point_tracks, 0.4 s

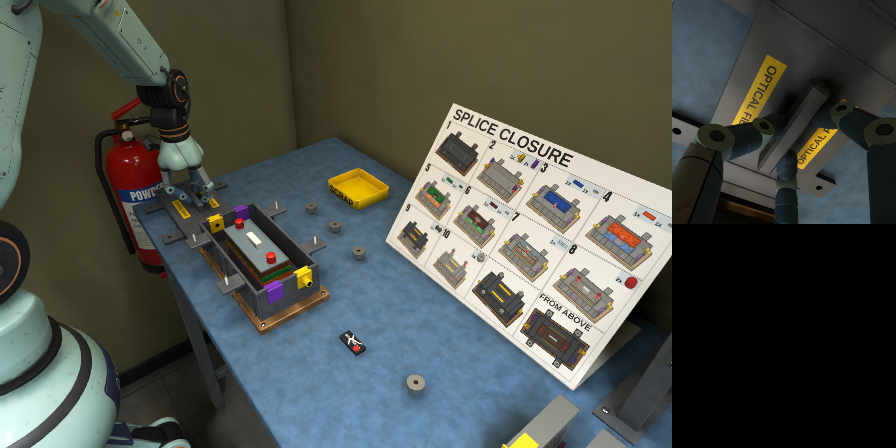R -328 -61 995, 2 80 60, 82 -36 45, 29, tips 0 -7 146, 24 17 147, -25 17 146. Base. Camera 581, -2 -80 -60
0: (178.1, 148.6, 0.924)
1: (180.0, 199.9, 0.984)
2: (200.8, 192.8, 1.006)
3: (0.000, -0.007, 0.146)
4: (0.024, 0.017, 0.147)
5: (-0.025, 0.017, 0.146)
base: (0.000, 0.000, 0.000)

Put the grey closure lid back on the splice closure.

0: (171.8, 121.9, 0.884)
1: (174.2, 177.0, 0.945)
2: (196.0, 170.1, 0.967)
3: (0.000, 0.007, 0.139)
4: (0.029, 0.008, 0.146)
5: (-0.029, 0.008, 0.146)
